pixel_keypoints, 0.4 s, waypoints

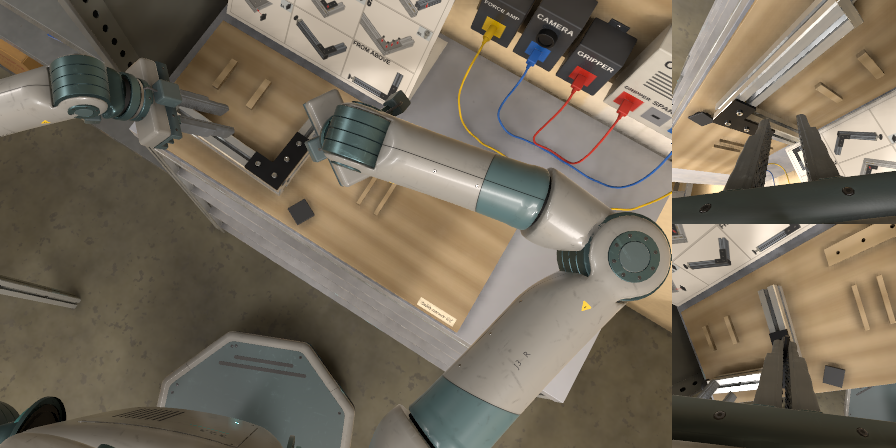R -22 -139 917, -18 -14 97, 42 89 20, 4. L -199 -181 967, 59 3 81, -27 -94 23, 32. Base. Camera 1867, 1 -24 -97

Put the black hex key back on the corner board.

R530359511489373497498382500 L368315468428338459425373460 B500500500
